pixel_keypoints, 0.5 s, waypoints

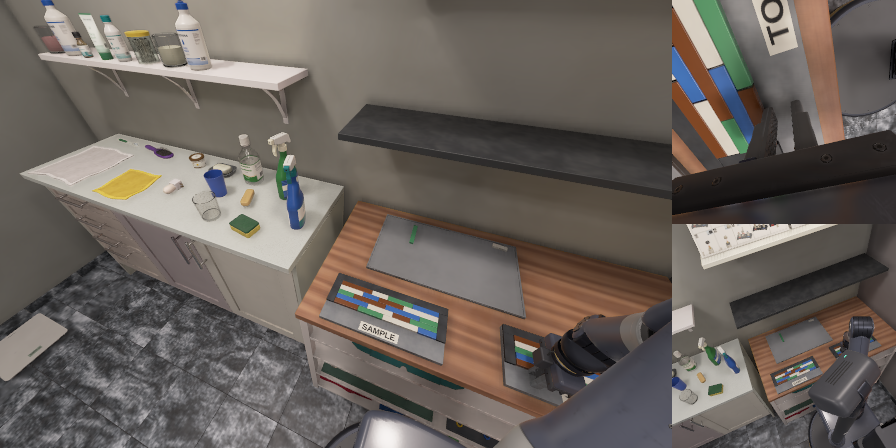R 484 372 606, -1 73 68, -38 63 -68, 19. Base. Camera 1535, 0 -73 -68

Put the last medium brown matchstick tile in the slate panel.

R734707468699719478703749468 B500500500
